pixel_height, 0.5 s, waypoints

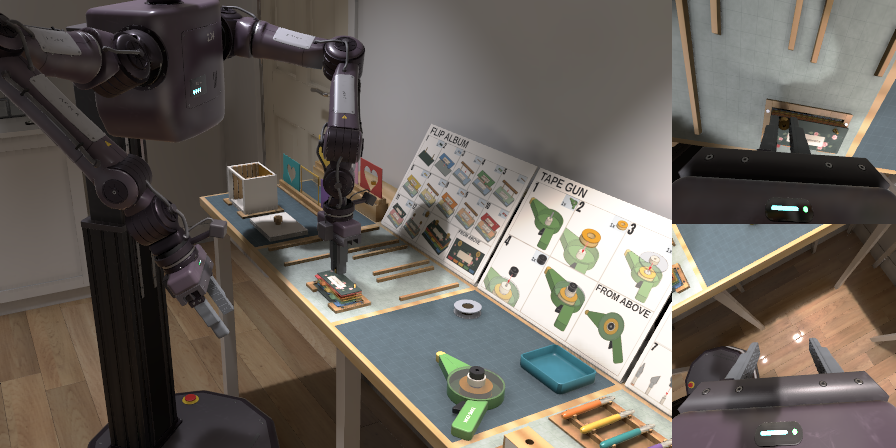R -191 626 1116, 50 87 2, 4 0 -100, 71. L 7 723 1523, 0 100 0, 54 0 -84, 15. Camera 771, 0 38 93, 100 0 0

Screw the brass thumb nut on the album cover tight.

R222317145 L338266048500633500498
